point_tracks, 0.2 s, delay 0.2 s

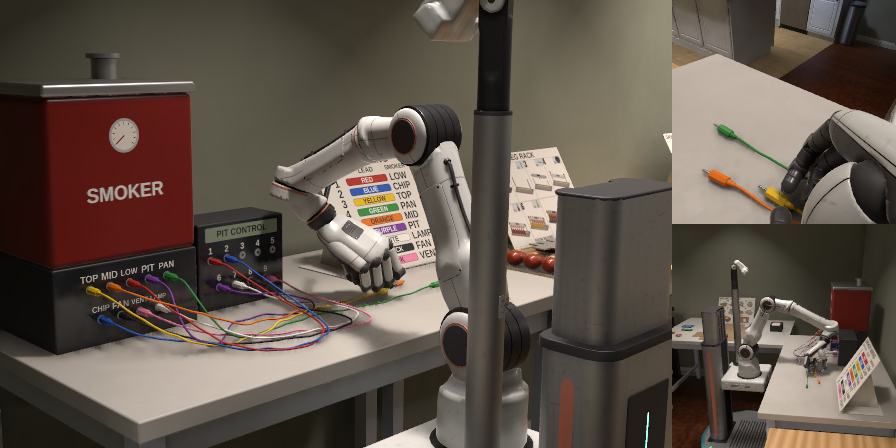R 84 134 2027, 18 79 58, 87 15 -48, 6, tips 24 47 155, 25 87 157, 9 62 105, -14 57 94, -30 56 84. Base. Camera 522, 0 -98 -18
0: (365.2, 241.7, 1.957)
1: (368.9, 284.3, 2.033)
2: (379.5, 286.4, 2.021)
3: (0.024, 0.047, 0.155)
4: (0.025, 0.087, 0.157)
5: (0.009, 0.062, 0.105)
6: (-0.014, 0.057, 0.094)
7: (-0.030, 0.056, 0.084)
base: (0.000, 0.000, 0.000)

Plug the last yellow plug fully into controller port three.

0: (368.9, 246.8, 1.959)
1: (374.1, 289.2, 2.034)
2: (384.2, 291.5, 2.021)
4: (0.025, 0.086, 0.157)
5: (0.008, 0.062, 0.105)
6: (-0.014, 0.057, 0.093)
